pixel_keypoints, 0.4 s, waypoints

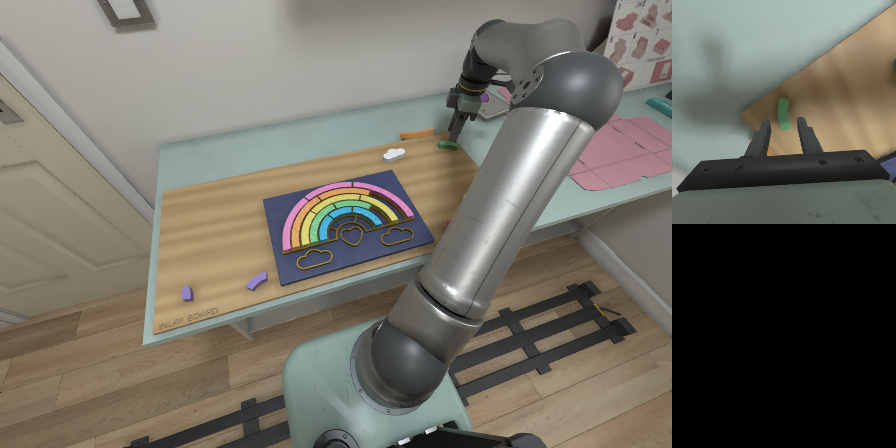R 329 -258 752, 0 57 82, -21 80 -56, 38. Base. Head -17 55. Camera 1333, 0 -57 -82

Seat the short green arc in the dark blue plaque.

R628317538612365533612384535 B500500500 E499500
